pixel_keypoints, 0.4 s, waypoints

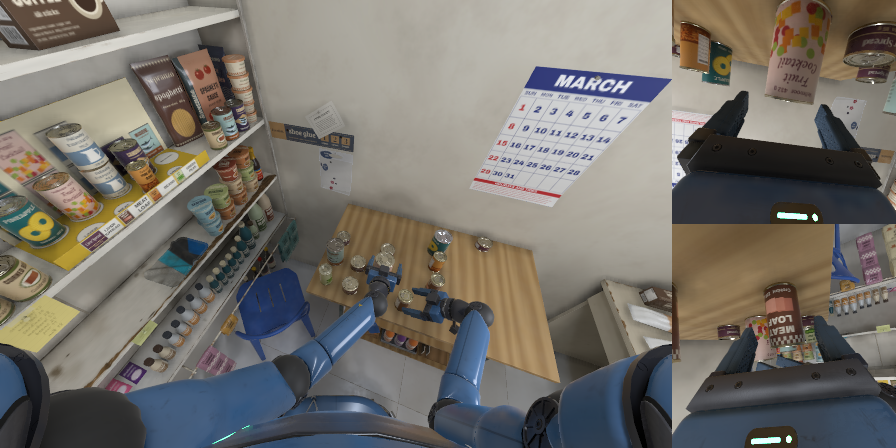R 275 281 861, -64 7 76, -57 62 -54, 80. L 190 153 900, 33 -39 86, -93 -27 23, 94. Base. Head 0 49. Camera 903, 0 -66 -75

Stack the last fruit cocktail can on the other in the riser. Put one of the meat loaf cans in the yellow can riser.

R599622526574597523563629524 L544582547535549541563562541 B500500500
